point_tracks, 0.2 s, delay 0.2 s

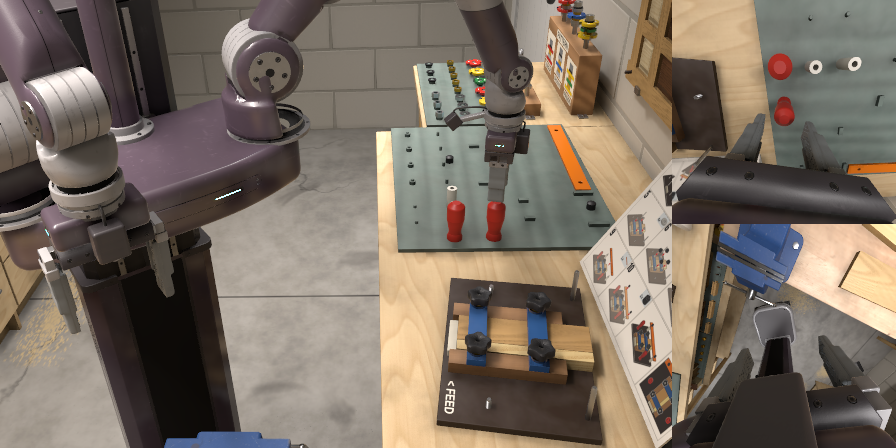R -237 82 756, 4 84 54, -84 33 -44, 94. L 298 -69 1278, 5 84 54, 30 -53 79, 52. Base. Camera 1630, -4 -84 -54
0: (92.4, 204.3, 0.692)
1: (167.3, 279.4, 0.782)
2: (65.2, 318.5, 0.731)
10: (502.2, 126.1, 1.212)
11: (499.2, 176.3, 1.306)
12: (494.8, 195.4, 1.249)
base: (0.000, 0.000, 0.000)

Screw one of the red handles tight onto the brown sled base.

0: (92.8, 204.2, 0.692)
1: (167.7, 279.3, 0.782)
2: (65.7, 318.5, 0.732)
10: (501.0, 145.9, 1.233)
11: (498.0, 194.0, 1.327)
12: (493.5, 213.6, 1.270)
